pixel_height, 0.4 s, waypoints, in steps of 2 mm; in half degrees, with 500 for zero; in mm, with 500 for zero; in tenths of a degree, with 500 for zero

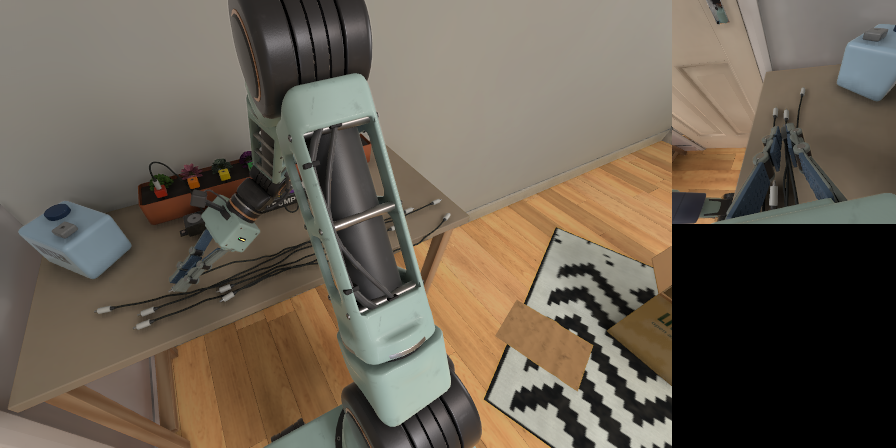R -308 508 343, -67 58 -45, -61 -9 79, 11. Base. Camera 1347, 0 71 70, 100 0 0

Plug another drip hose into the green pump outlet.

R182249452541469493489 B500500500
